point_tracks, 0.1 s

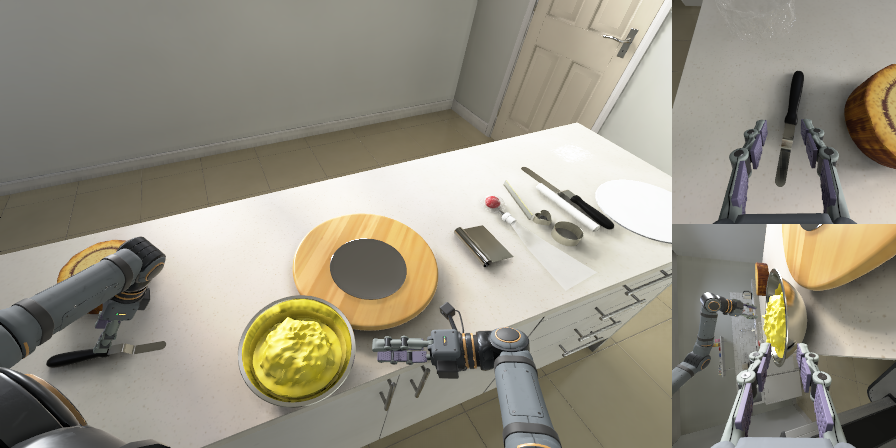R 97 255 705, -95 11 31, 29 70 65, 35. L -483 227 727, -57 71 41, -38 -67 64, 46. Camera 1676, 0 -71 -70
0: (445.7, 349.7, 0.668)
1: (380.6, 343.4, 0.687)
2: (386.2, 356.0, 0.722)
10: (120.3, 296.2, 0.678)
11: (102.6, 319.1, 0.748)
12: (101.1, 346.7, 0.706)

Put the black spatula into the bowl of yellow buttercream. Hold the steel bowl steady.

0: (445.7, 349.7, 0.668)
1: (380.5, 343.4, 0.687)
2: (386.1, 356.0, 0.722)
10: (110.4, 301.5, 0.678)
11: (92.7, 318.3, 0.752)
12: (83.9, 346.9, 0.706)
